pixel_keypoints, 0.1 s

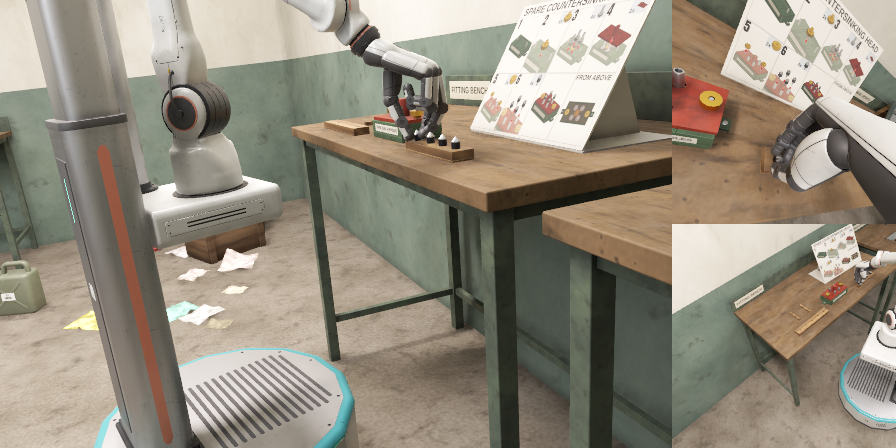R 168 -191 1158, 16 95 27, 98 -12 -15, 7, tips 21 47 177, 34 76 178, 9 75 177, -14 57 88, -30 57 79. Base. Camera 1058, -11 -95 -28

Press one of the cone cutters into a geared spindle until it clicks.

R574269500576360499585358500t501509498i499495499m500498499r500501496l500501497
